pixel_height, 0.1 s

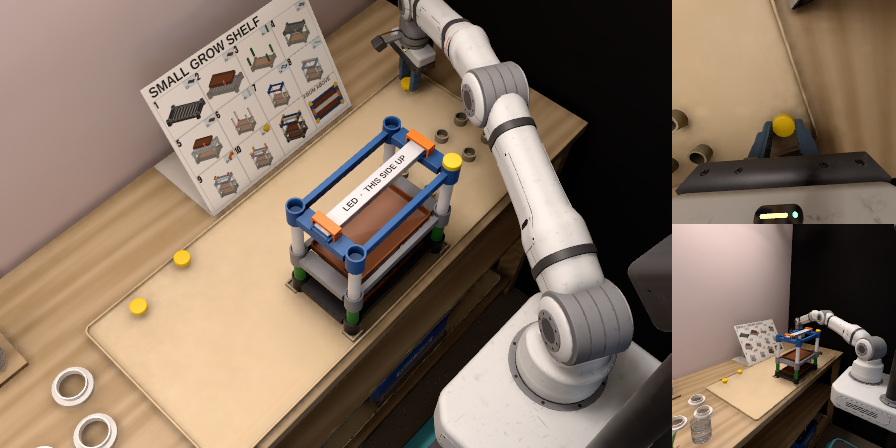R 171 1254 1227, 0 100 0, -51 0 86, 31. Base. Camera 1286, 0 83 55, 100 0 0

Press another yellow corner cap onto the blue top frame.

R408079033500500500488
